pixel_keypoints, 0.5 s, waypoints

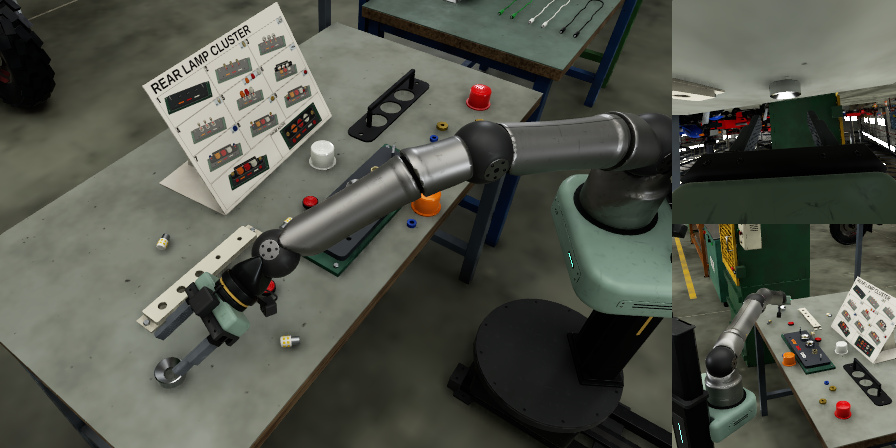R -258 198 847, -73 68 0, 56 60 -57, 66. Base. Camera 810, 1 -69 -73

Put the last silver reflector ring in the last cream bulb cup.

R388630503322674504341736503 B500500500
